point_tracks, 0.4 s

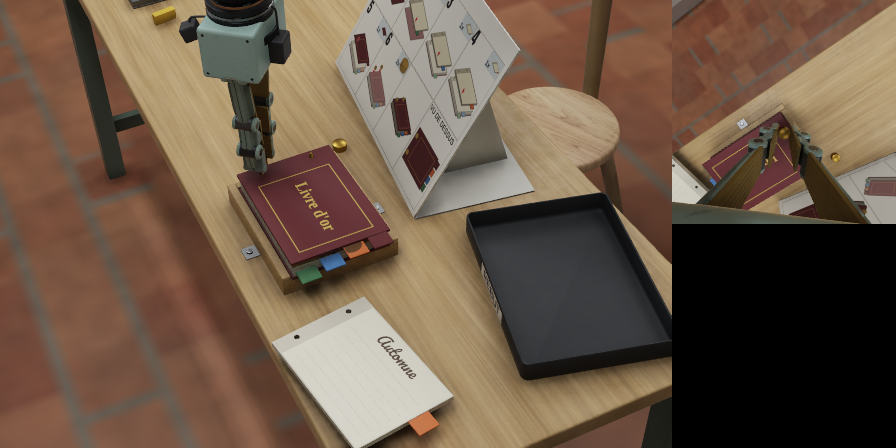R -113 -108 1629, 5 73 68, 29 -66 69, 22. Camera 1130, -5 -73 -68
0: (248.7, 81.8, 1.547)
1: (252.2, 158.0, 1.614)
2: (262.0, 140.3, 1.643)

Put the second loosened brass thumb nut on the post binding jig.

0: (226.0, 65.3, 1.550)
1: (229.0, 138.7, 1.624)
2: (242.5, 128.1, 1.640)
